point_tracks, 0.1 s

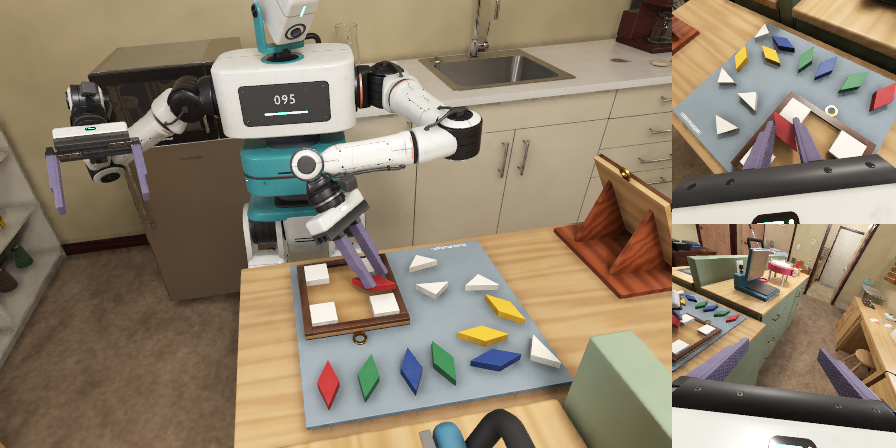R -421 -46 809, 37 82 -44, -90 20 -39, 128. L 77 103 891, 51 84 18, -59 49 -64, 34. Base. Camera 669, -6 -82 -57
0: (94.3, 148.5, 0.862)
1: (146.6, 190.5, 0.838)
2: (56.8, 205.0, 0.780)
10: (342.8, 224.2, 0.869)
11: (366.1, 282.3, 0.873)
12: (380.4, 267.0, 0.908)
base: (0.000, 0.000, 0.000)

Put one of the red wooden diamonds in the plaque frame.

0: (94.4, 148.6, 0.862)
1: (146.7, 190.6, 0.839)
2: (56.9, 205.1, 0.781)
10: (341.8, 226.8, 0.873)
11: (366.0, 283.8, 0.879)
12: (378.6, 270.1, 0.910)
